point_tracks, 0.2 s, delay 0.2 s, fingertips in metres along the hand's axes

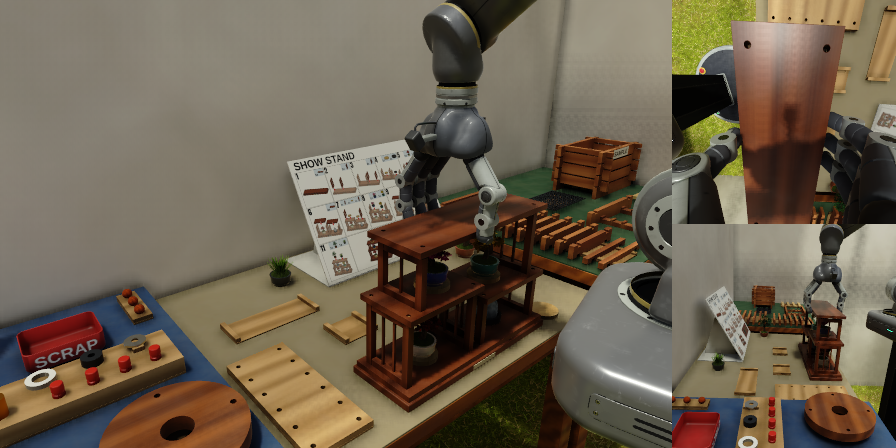R 182 -10 780, 4 93 35, -61 -26 75, 104, tips 0 -66 176, 30 61 178, 0 61 178, -30 62 178. Base. Camera 524, -3 -94 -35
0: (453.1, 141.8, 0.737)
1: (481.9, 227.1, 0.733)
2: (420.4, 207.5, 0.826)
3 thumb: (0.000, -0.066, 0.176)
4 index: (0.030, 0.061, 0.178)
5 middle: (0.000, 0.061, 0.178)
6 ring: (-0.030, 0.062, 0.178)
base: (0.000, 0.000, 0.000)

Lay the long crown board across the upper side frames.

0: (453.1, 143.9, 0.738)
1: (477.9, 227.8, 0.740)
2: (423.9, 210.4, 0.821)
3 thumb: (0.000, -0.038, 0.175)
4 index: (0.030, 0.045, 0.178)
5 middle: (0.000, 0.046, 0.178)
6 ring: (-0.030, 0.046, 0.178)
